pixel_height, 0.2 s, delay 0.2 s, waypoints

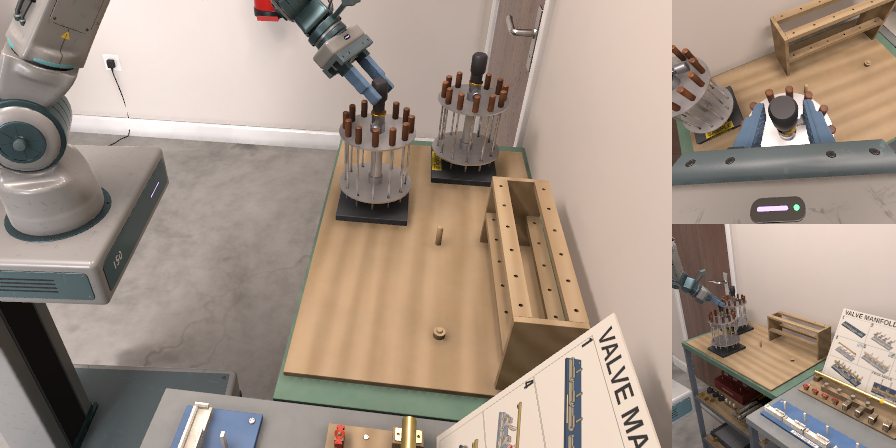R 79 435 945, 68 62 -38, -49 0 -87, 42. Camera 691, 0 61 79, 100 0 0

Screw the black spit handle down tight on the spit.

R379092254517500530500
